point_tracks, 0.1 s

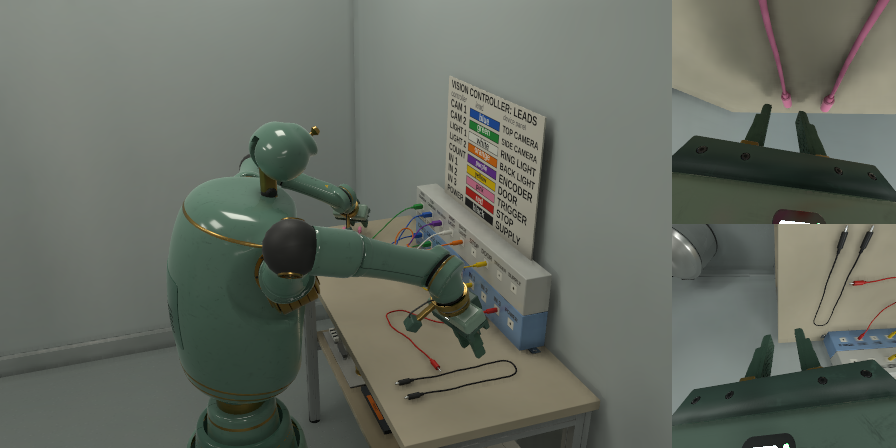R 262 235 1305, 39 73 56, -51 -33 79, 31. L 79 -3 2309, 28 37 88, -93 -11 35, 35. Base. Camera 1766, -3 -91 -40
0: (452.6, 303.5, 1.238)
1: (479.8, 351.1, 1.285)
2: (462.3, 338.6, 1.325)
10: (348.7, 208.4, 2.203)
11: (350.4, 221.2, 2.318)
12: (365.7, 222.9, 2.299)
base: (0.000, 0.000, 0.000)

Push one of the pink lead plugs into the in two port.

0: (452.7, 303.6, 1.238)
1: (479.9, 351.2, 1.285)
2: (462.3, 338.7, 1.325)
10: (348.4, 211.6, 2.206)
11: (350.2, 224.5, 2.322)
12: (365.4, 226.4, 2.302)
